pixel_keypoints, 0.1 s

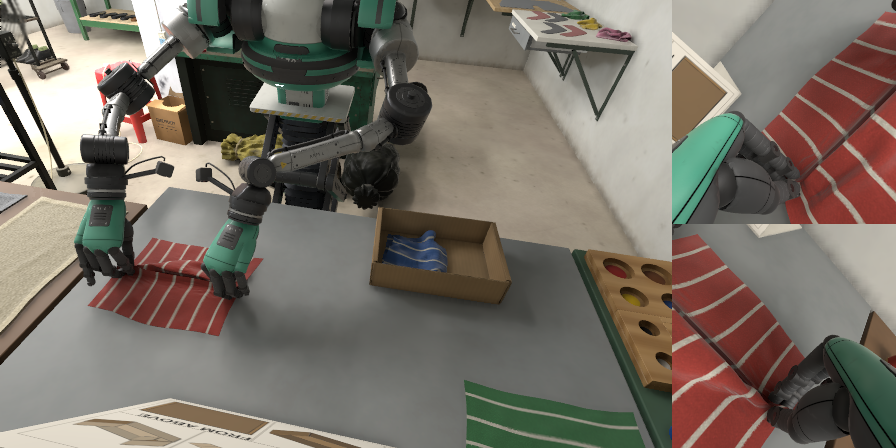R -398 84 709, -6 75 66, 6 66 -75, 0, tips 15 36 125, 21 51 126, 4 51 126, -12 47 121, -28 90 109. L -199 115 685, -5 76 65, 39 -58 71, 0, tips 15 -39 126, 21 -52 126, 4 -52 126, -12 -47 122, -27 -49 110. Base. Camera 1357, 5 -76 -65

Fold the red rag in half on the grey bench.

R268488492292554493288566493t501518494i499490496m500495498r500500500l500500500 L381516492394583492388594492t502480493i499511496m501505498r500499500l500500500 B500500500
